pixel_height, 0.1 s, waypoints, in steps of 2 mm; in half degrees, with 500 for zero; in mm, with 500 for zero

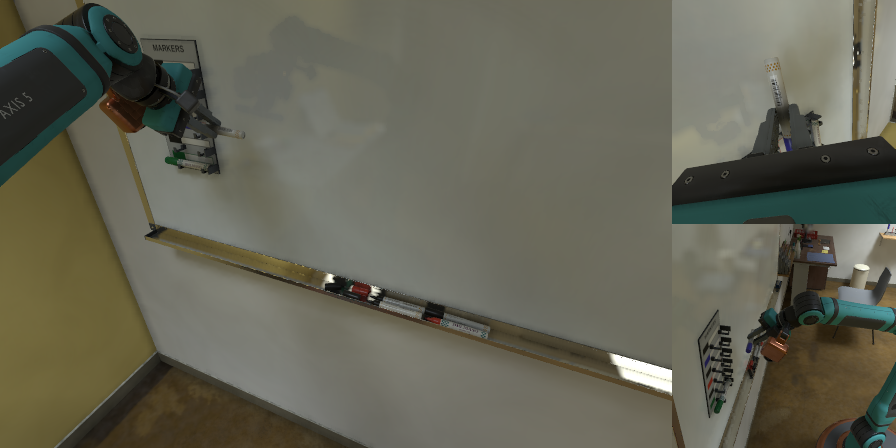R -243 172 652, 34 64 69, -25 77 -59, 15. Camera 1432, 0 52 86, 100 -1 0

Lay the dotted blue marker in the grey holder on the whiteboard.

R185108643494498505485
